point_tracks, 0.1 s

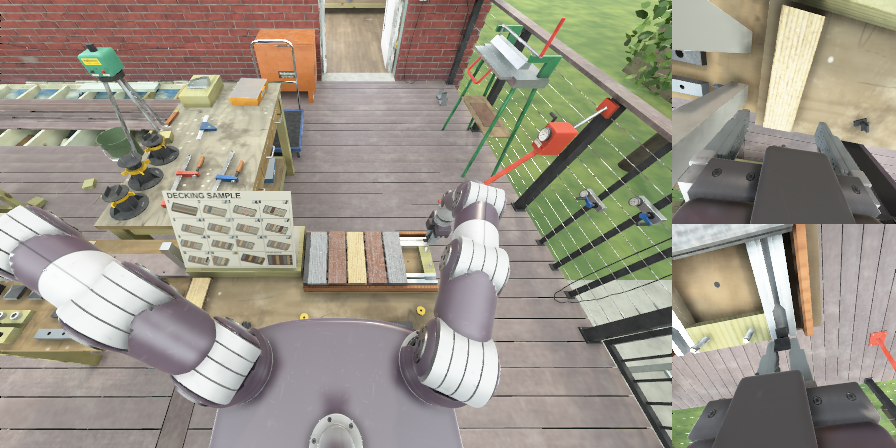R 386 55 978, 0 57 82, 0 -82 57, 19. L -510 271 761, 0 57 82, 100 -2 2, 94. Base. Head 0 55. Camera 899, 0 -58 -82
0: (441.2, 219.2, 0.879)
1: (431.7, 240.7, 0.967)
2: (429.6, 232.5, 0.989)
10: (148.4, 297.1, 0.663)
11: (190.8, 308.9, 0.762)
12: (154.1, 310.1, 0.760)
base: (0.000, 0.000, 0.000)
head: (0.000, 0.958)

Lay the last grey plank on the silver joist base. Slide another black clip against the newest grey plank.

0: (439.9, 219.9, 0.883)
1: (430.0, 239.2, 0.976)
2: (428.9, 235.0, 0.987)
head: (-0.001, 0.958)
